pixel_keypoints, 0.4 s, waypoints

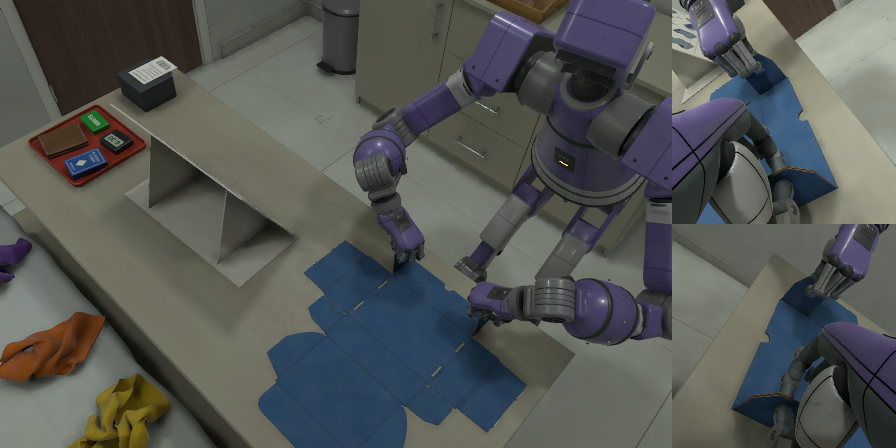R 153 73 1342, -3 64 77, 64 60 -48, 0, tips 18 35 107, 21 49 106, 6 46 67, -10 42 57. L 309 195 1245, -3 63 77, 76 52 -39, 0, tips 18 -36 106, 20 -51 107, 6 -45 64, -10 -42 56. Base. Camera 1121, 3 -64 -77

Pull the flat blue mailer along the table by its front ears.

R585488509575534508581543508t501508496i500496498m500500497r500501499 L669583507661635505650625508t501493497i501505498m500500500r500500500 B500501500
